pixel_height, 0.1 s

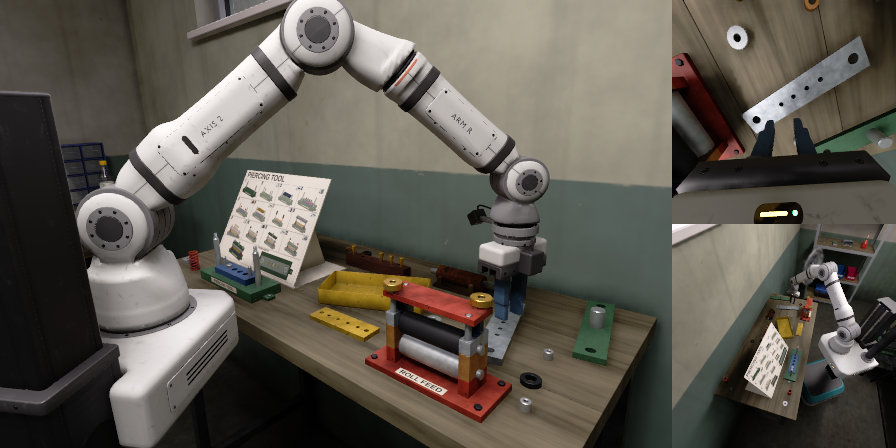R 278 333 649, -1 100 0, 87 1 49, 27. Base. Camera 402, -1 25 97, 100 5 0

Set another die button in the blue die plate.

R535320061500500499500 B500500500
